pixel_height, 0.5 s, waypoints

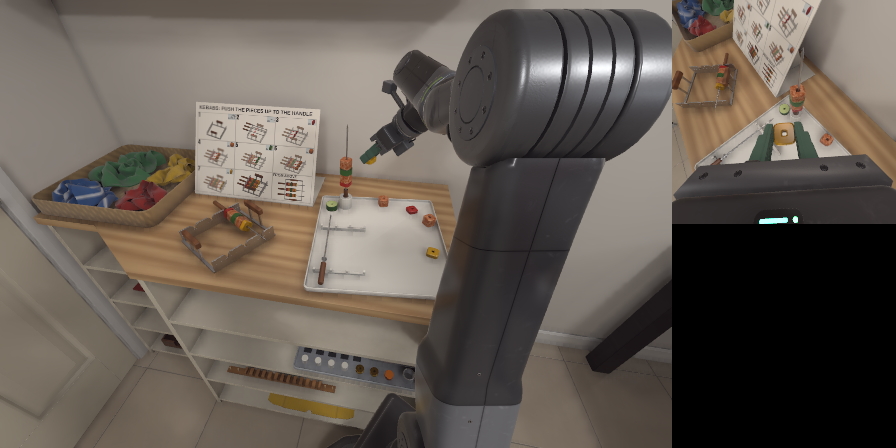R 85 324 673, -51 75 43, 64 0 76, 29. Base. Head 40 39. Camera 673, 0 63 78, 100 0 0

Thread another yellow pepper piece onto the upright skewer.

R355116425500482501490 B500500500 E500500
